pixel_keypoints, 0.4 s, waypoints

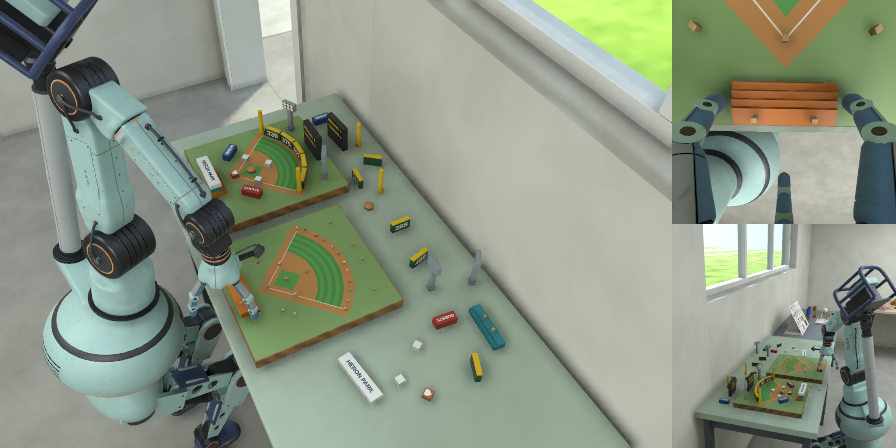R -245 165 1351, 0 67 74, -5 74 -67, 140, tips 0 -78 147, 68 39 147, -67 39 147. Base. Camera 1154, -1 -68 -74

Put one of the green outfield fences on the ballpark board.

R394539493405555488397628500t500514500i487493500m512493500
